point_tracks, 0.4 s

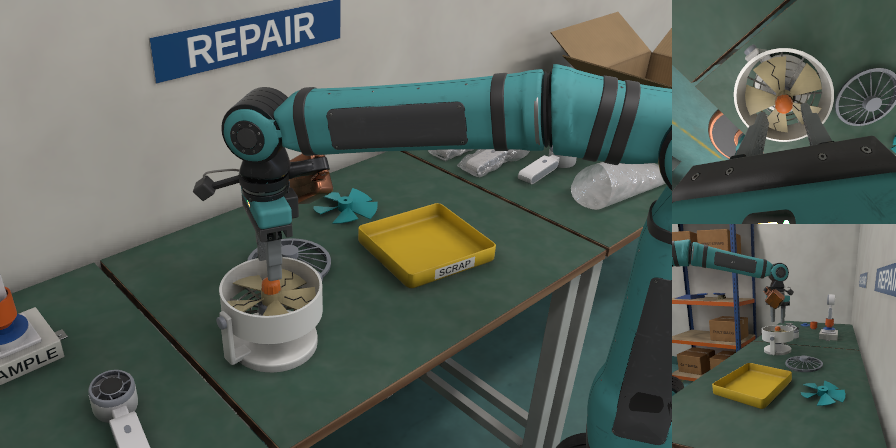R -100 57 1060, 1 85 52, -34 -49 80, 46. Camera 1559, 0 -85 -52
0: (263.9, 191.3, 0.998)
1: (274.4, 273.0, 1.033)
2: (262.9, 249.6, 1.087)

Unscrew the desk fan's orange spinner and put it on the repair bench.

0: (265.4, 212.2, 1.016)
1: (275.7, 291.7, 1.052)
2: (264.3, 267.8, 1.105)
